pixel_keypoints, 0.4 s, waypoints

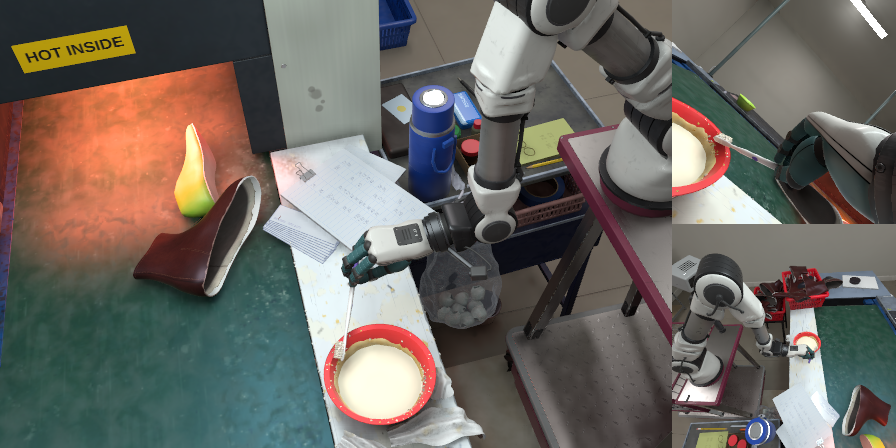R 36 88 1217, -57 52 64, -80 -16 -59, 2, tips 15 38 123, 23 55 124, 6 56 125, -10 42 57. Camera 1128, -6 -63 -77

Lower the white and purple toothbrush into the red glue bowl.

R577569467532600479523601481t500504499i500499500m500498500r500500500
